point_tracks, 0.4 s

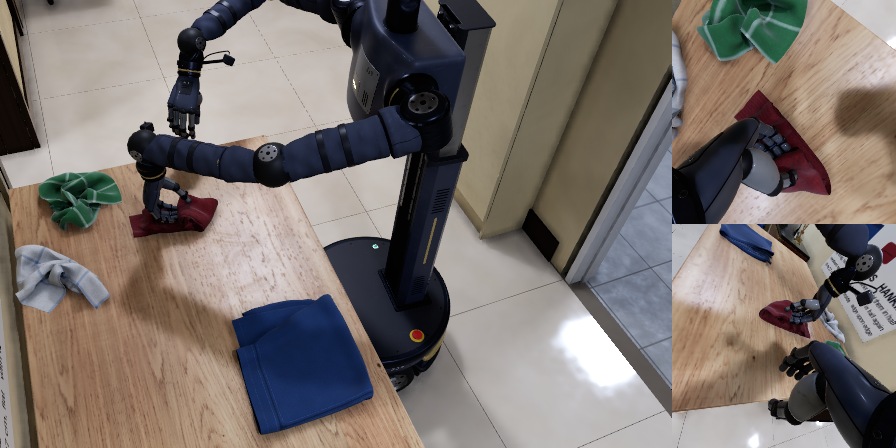R -384 -261 1760, -6 67 74, -13 73 -67, 44, tips 15 17 124, 21 76 126, 4 76 125, -12 77 122, -27 79 109. L -389 -48 1631, 62 41 67, 76 -54 -37, 28, tips 15 -25 125, 21 -69 125, 4 -68 125, -13 -69 121, -28 -70 109. Base. Camera 2046, 6 -67 -74
0: (188.1, 89.8, 1.671)
1: (195.9, 118.8, 1.781)
2: (189.3, 133.8, 1.739)
3: (0.015, 0.017, 0.124)
4: (0.021, 0.076, 0.126)
5: (0.004, 0.076, 0.125)
6: (-0.012, 0.077, 0.122)
7: (-0.027, 0.079, 0.109)
10: (140.2, 182.1, 1.550)
11: (186.0, 198.3, 1.622)
12: (173.0, 209.0, 1.640)
13: (0.015, -0.025, 0.125)
14: (0.021, -0.069, 0.125)
15: (0.004, -0.068, 0.125)
16: (-0.013, -0.069, 0.121)
17: (-0.028, -0.070, 0.109)
base: (0.000, 0.000, 0.000)

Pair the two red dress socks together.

0: (188.1, 89.8, 1.671)
1: (195.9, 118.8, 1.781)
2: (189.4, 133.8, 1.739)
3: (0.015, 0.018, 0.124)
4: (0.021, 0.077, 0.125)
6: (-0.012, 0.076, 0.122)
7: (-0.027, 0.078, 0.109)
10: (136.7, 177.2, 1.537)
11: (185.5, 192.6, 1.607)
12: (164.0, 208.6, 1.632)
13: (0.015, -0.011, 0.125)
14: (0.021, -0.082, 0.126)
15: (0.004, -0.082, 0.125)
16: (-0.013, -0.081, 0.122)
17: (-0.028, -0.084, 0.109)
